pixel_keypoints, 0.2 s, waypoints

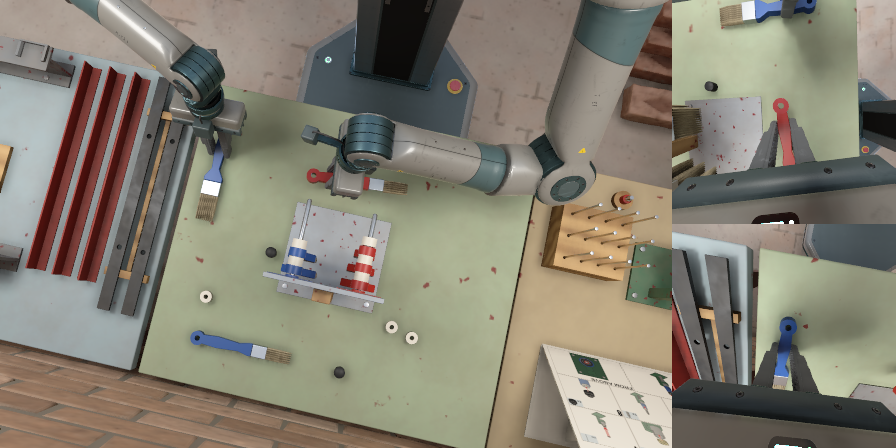R -241 -155 1173, -5 36 93, 98 21 -3, 22. L -6 -92 1125, -22 14 96, 13 -98 18, 22. Base. Camera 1166, -1 -11 -99

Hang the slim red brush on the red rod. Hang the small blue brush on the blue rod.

R375342501379386501388389502 L517377463488412454491427455 B500500500
